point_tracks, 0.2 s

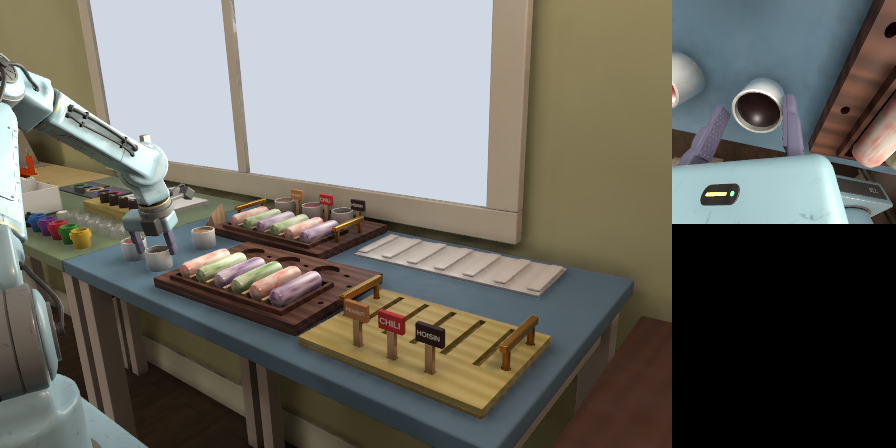R -351 52 1166, 12 84 52, 97 2 -25, 66. Base. Camera 415, -5 -96 -29
0: (152.4, 198.4, 1.103)
1: (151.1, 246.9, 1.177)
2: (187.4, 248.1, 1.155)
base: (0.000, 0.000, 0.000)

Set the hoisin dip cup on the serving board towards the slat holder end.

0: (152.5, 204.7, 1.108)
1: (151.1, 252.5, 1.182)
2: (187.3, 254.0, 1.160)
